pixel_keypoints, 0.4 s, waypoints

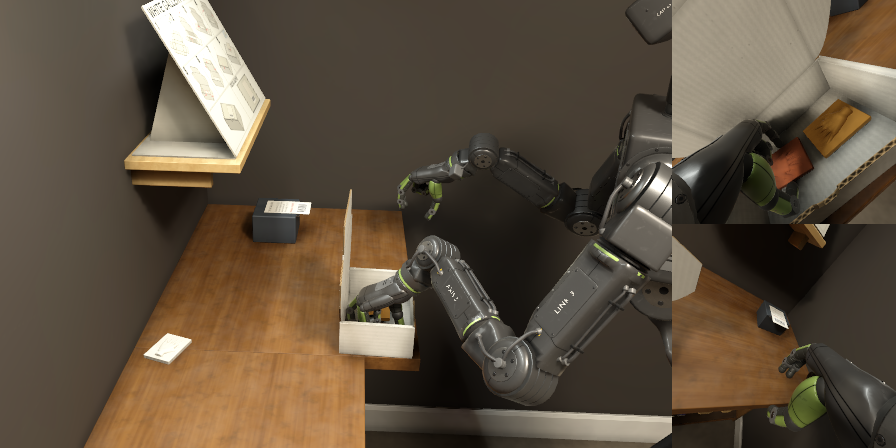R 192 -36 1685, -21 84 51, -84 -41 34, 50, tips 15 14 124, 24 79 125, 6 79 126, -10 41 66, -22 39 60. L 77 215 1411, -6 91 42, 97 15 -18, 37, tips 16 -12 114, 16 -82 115, 6 -45 64, -9 -43 57, -22 -41 51. Base. Camera 1593, 3 -91 -42

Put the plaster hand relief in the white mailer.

R592410500590484501567468499t500500500i500500500m500500500r500500500l500500500 L553509467563596468531588469t499505505i499496505m500501510r500504507l501502508 B500500500
